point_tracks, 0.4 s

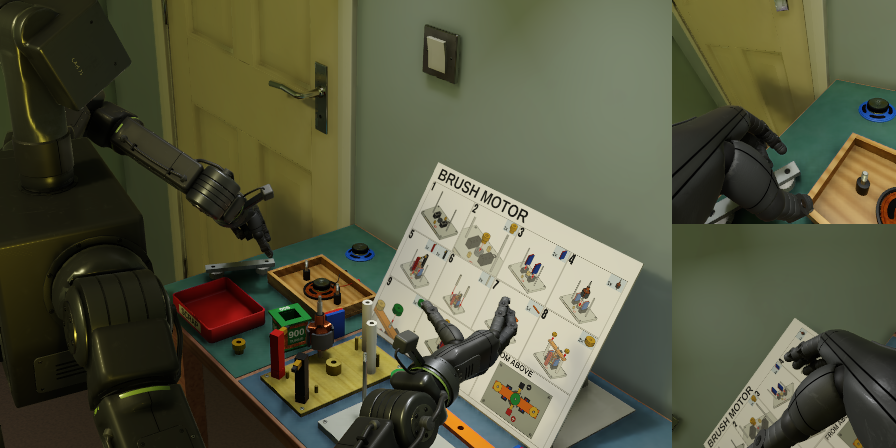R 165 105 1197, -2 -59 81, 100 -1 1, 81, tips 13 -10 103, 18 89 104, 3 90 105, -11 90 102, -24 88 86. L -124 36 1713, 44 78 45, 12 45 -88, 30, tips 13 -10 105, 12 -68 105, 5 -37 62, -9 -34 55, -18 -32 50. Base. Camera 884, 0 -89 -45
0: (478.5, 374.1, 1.100)
1: (425.7, 306.3, 1.196)
2: (505.1, 305.3, 1.197)
3: (0.013, -0.010, 0.103)
4: (0.018, 0.089, 0.104)
5: (0.003, 0.090, 0.105)
6: (-0.011, 0.090, 0.102)
7: (-0.024, 0.088, 0.086)
10: (234.2, 190.4, 1.658)
11: (267.3, 249.4, 1.691)
12: (265.9, 236.4, 1.735)
13: (0.013, -0.010, 0.105)
14: (0.012, -0.068, 0.105)
15: (0.005, -0.037, 0.062)
16: (-0.009, -0.034, 0.055)
17: (-0.018, -0.032, 0.050)
base: (0.000, 0.000, 0.000)

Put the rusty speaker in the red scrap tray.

0: (478.8, 374.2, 1.100)
1: (426.0, 306.5, 1.196)
2: (505.4, 305.4, 1.197)
10: (275.5, 206.2, 1.630)
11: (311.8, 265.6, 1.652)
12: (313.6, 251.8, 1.696)
13: (0.013, -0.009, 0.105)
17: (-0.017, -0.032, 0.049)
